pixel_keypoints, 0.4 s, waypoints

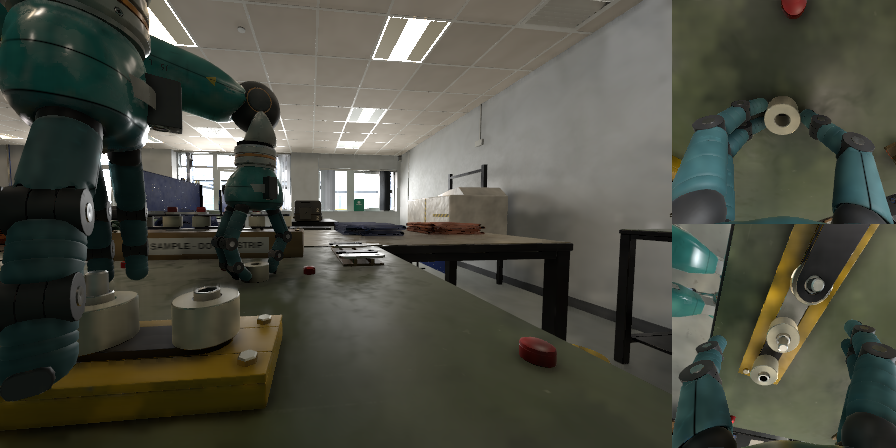R -145 39 144, 0 100 5, -56 -5 83, 126, tips 0 -75 145, 12 73 147, -12 74 146. L -121 65 363, 0 100 5, 62 -4 78, 35, tips 0 27 146, 12 -26 147, -12 -26 147. Base. Camera 101, 0 -100 -5

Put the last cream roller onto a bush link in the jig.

R249212489203551483284508493t500500500i500500500m500500500 L420444500431558481410565520t500495499i500504500m500504500 B500500500
